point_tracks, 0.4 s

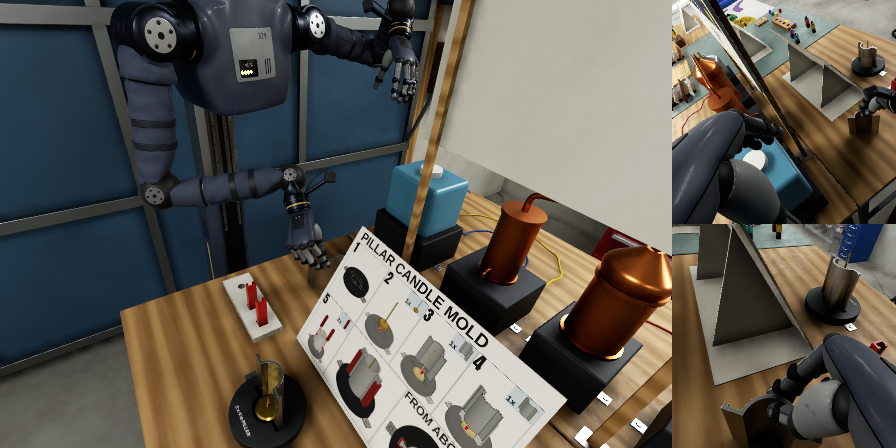R -30 93 851, 43 79 45, -15 55 -82, 0, tips 15 38 125, 23 52 126, 6 53 125, -10 40 66, -22 39 59. L 133 -356 919, -31 83 46, -35 -55 76, 96, tips 15 12 123, 21 -106 124, 4 -106 125, -13 -107 122, -28 -104 102. Base. Camera 1511, 7 -82 -56
0: (300.0, 222.4, 0.797)
1: (323.6, 258.1, 0.859)
2: (322.2, 263.2, 0.842)
3: (0.015, 0.038, 0.125)
4: (0.023, 0.052, 0.126)
5: (0.006, 0.053, 0.125)
6: (-0.010, 0.040, 0.066)
7: (-0.022, 0.039, 0.059)
10: (403.1, 41.3, 0.863)
11: (375.5, 84.2, 0.963)
12: (395.4, 95.4, 0.875)
13: (0.015, 0.012, 0.123)
14: (0.021, -0.106, 0.124)
15: (0.004, -0.106, 0.125)
16: (-0.013, -0.107, 0.122)
17: (-0.028, -0.104, 0.102)
base: (0.000, 0.000, 0.000)

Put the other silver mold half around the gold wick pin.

0: (300.2, 220.0, 0.793)
1: (323.9, 255.9, 0.855)
2: (322.4, 261.2, 0.838)
3: (0.016, 0.051, 0.120)
4: (0.022, 0.048, 0.123)
5: (0.006, 0.048, 0.123)
6: (-0.010, 0.040, 0.060)
7: (-0.020, 0.040, 0.055)
10: (403.1, 41.3, 0.863)
11: (375.6, 84.3, 0.963)
12: (395.4, 95.4, 0.874)
